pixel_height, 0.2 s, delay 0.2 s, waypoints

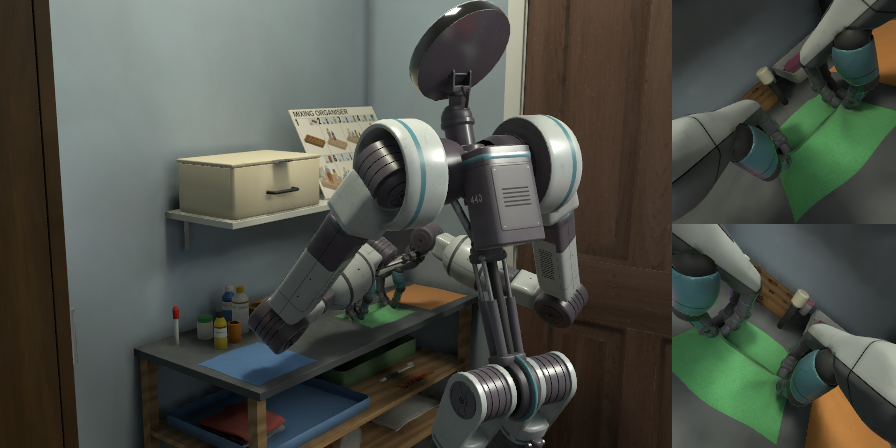R 174 698 2318, 1 100 0, -82 1 57, 0, tips 22 50 151, 30 71 154, 6 71 153. L 72 698 2205, -1 100 1, 56 1 -83, 0, tips 23 -53 151, 30 -72 154, 6 -70 153. Base. Camera 718, 0 19 98, 100 0 0

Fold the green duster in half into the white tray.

R390302020500500499499t500506498i500493498m500497499 L359314019500500501500t500496499i500506498m500501500 B500500500
